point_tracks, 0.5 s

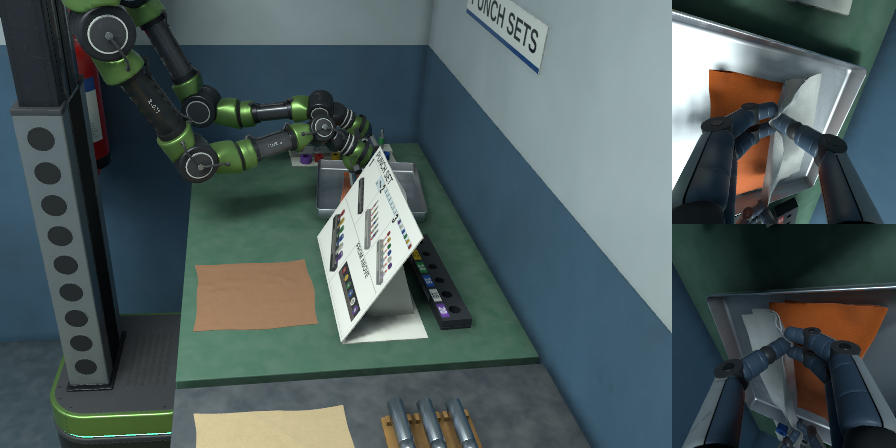R 102 -93 1897, 36 79 49, -93 31 17, 0, tips 0 -2 141, 12 9 144, -12 9 146. L 99 -188 2055, 35 77 53, 93 -36 -9, 0, tips 0 -3 141, 12 -15 145, -12 -15 145. Base. Camera 1798, 4 -85 -52
0: (357.0, 153.5, 1.838)
1: (375.0, 188.7, 1.895)
2: (368.2, 191.0, 1.899)
3: (0.000, -0.002, 0.141)
4: (0.012, 0.009, 0.144)
5: (-0.012, 0.009, 0.146)
10: (354.5, 127.2, 1.991)
11: (370.8, 159.5, 2.054)
12: (364.7, 161.9, 2.055)
13: (0.000, -0.003, 0.141)
14: (0.012, -0.015, 0.145)
15: (-0.012, -0.015, 0.145)
base: (0.000, 0.000, 0.000)

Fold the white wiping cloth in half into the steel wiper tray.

0: (344.9, 161.3, 1.851)
1: (363.9, 195.7, 1.907)
2: (357.3, 198.1, 1.910)
3: (0.000, 0.012, 0.133)
4: (0.012, 0.000, 0.140)
5: (-0.012, -0.006, 0.139)
10: (343.3, 134.6, 2.003)
11: (360.7, 166.3, 2.065)
12: (354.6, 168.8, 2.067)
13: (0.000, -0.016, 0.133)
14: (0.012, -0.001, 0.140)
15: (-0.012, -0.002, 0.140)
